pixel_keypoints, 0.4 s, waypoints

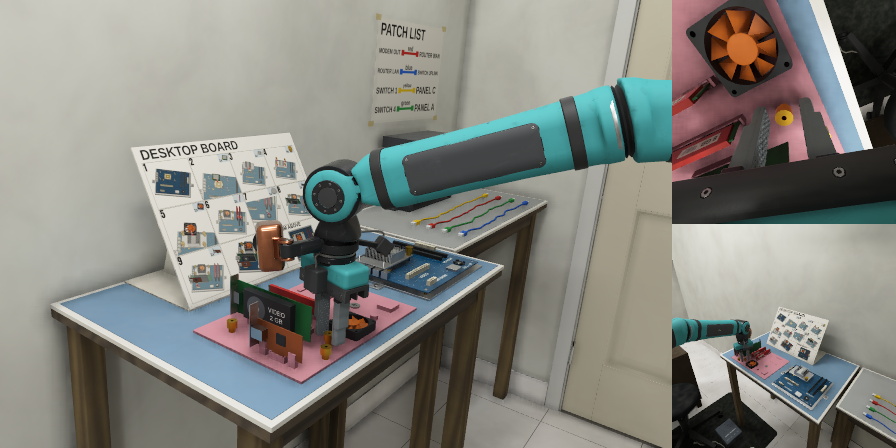R -9 167 863, -5 96 28, 63 25 -74, 30. Base. Camera 1225, 6 -96 -28

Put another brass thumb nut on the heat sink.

R497548500490653487498661513 B500500500
